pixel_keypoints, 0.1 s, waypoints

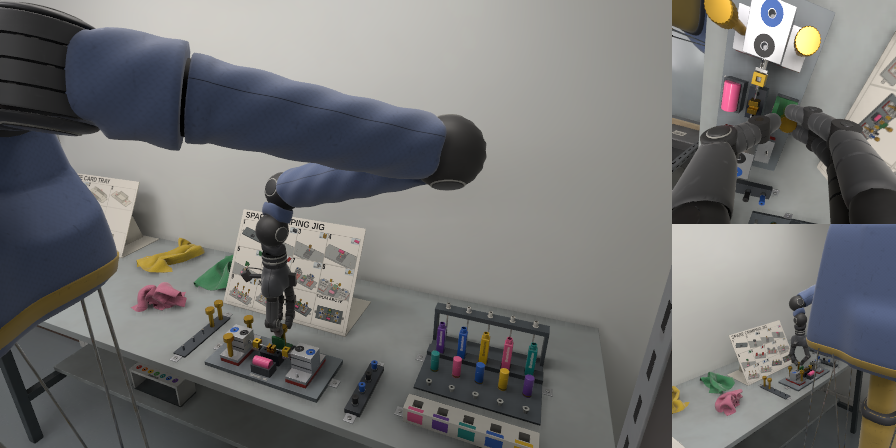R -142 259 1108, 2 93 38, 19 -37 91, 8, tips 0 -15 175, 15 10 176, -15 21 178. Base. Camera 1543, -3 -92 -38

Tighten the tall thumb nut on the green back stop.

R442586501443651505448645496t500525487i500487494m500476492 B500500500
